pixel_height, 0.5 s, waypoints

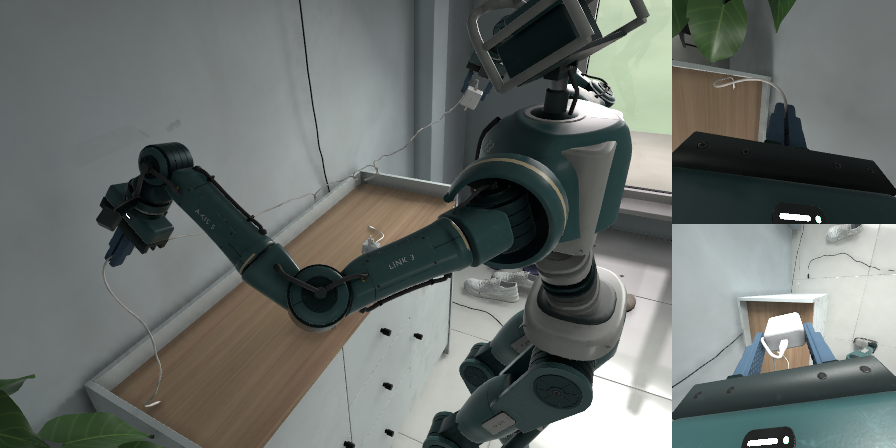R 390 421 1471, -29 89 34, 87 39 -29, 53. L -405 421 668, -63 77 4, -65 -56 51, 3. Base. Camera 809, -4 50 86, 100 8 0

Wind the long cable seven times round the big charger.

R474091387503501502492 L114256388500500500501 B500500500
